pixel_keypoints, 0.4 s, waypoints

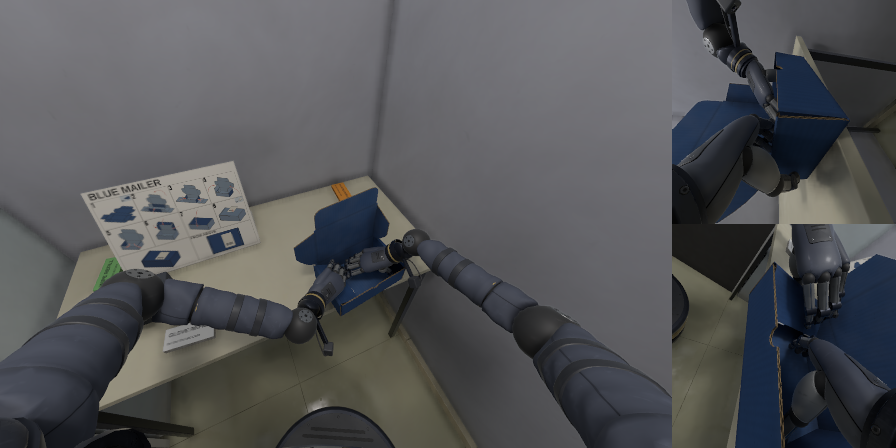R 107 170 798, -2 54 84, -100 2 -4, 96, tips 15 -26 115, 21 119 116, 4 119 117, -13 121 113, -28 116 94. L -27 172 737, -23 -3 97, -83 53 -17, 51, tips 15 -17 124, 21 -88 125, 4 -77 125, -13 -79 122, -28 -90 109. Base. Camera 703, 0 -69 -73

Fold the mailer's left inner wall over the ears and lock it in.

R537555507548576505515578506t502501500i500499501m501499501l500501499 L501599513478592501496578511t500499500i500502500m501504500r501502500l500500500 B501500500
